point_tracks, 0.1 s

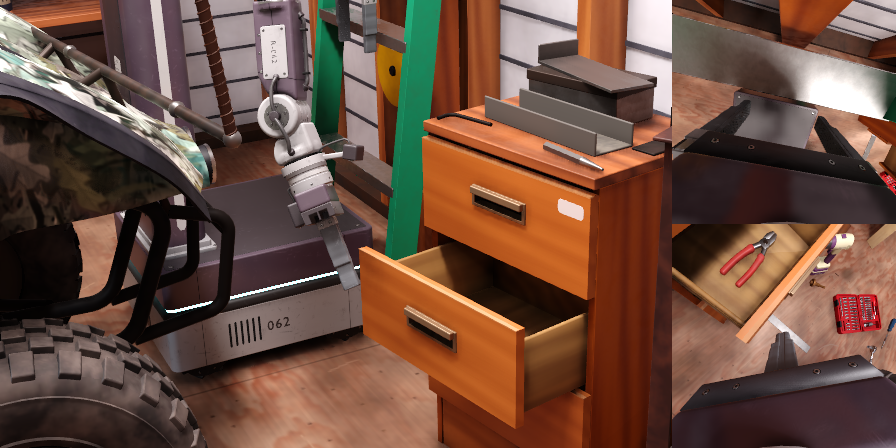R 21 83 1612, 37 93 -3, -12 2 -99, 0. L 42 -369 2199, 5 92 38, 41 33 -85, 110. Camera 1065, -6 -92 -38
0: (319.2, 203.9, 1.615)
1: (349.9, 279.0, 1.622)
2: (348.4, 279.9, 1.602)
10: (353.2, -20.3, 2.153)
11: (370.1, 45.9, 2.144)
12: (342.7, 33.9, 2.255)

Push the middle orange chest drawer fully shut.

0: (319.3, 203.2, 1.615)
1: (350.0, 278.3, 1.621)
2: (348.5, 279.3, 1.602)
10: (353.3, -20.3, 2.154)
11: (370.2, 45.8, 2.144)
12: (342.7, 34.0, 2.255)
